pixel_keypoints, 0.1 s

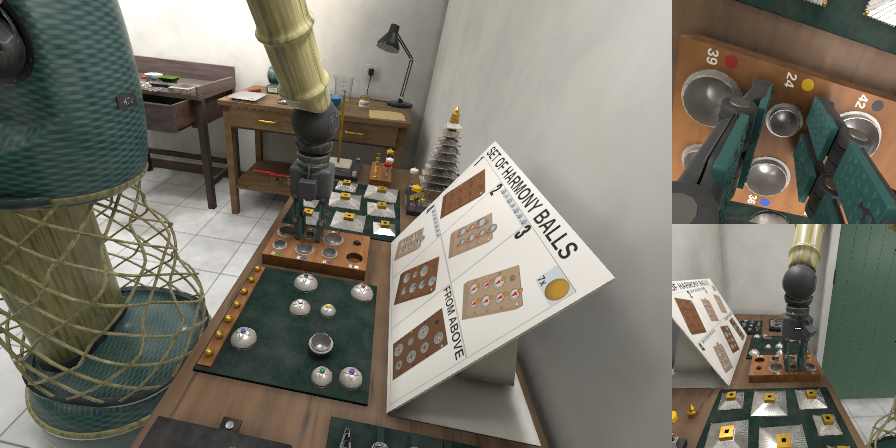R -56 11 716, -8 86 51, 99 14 -9, 29. Camera 429, 8 -85 -52

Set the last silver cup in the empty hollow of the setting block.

R476426492
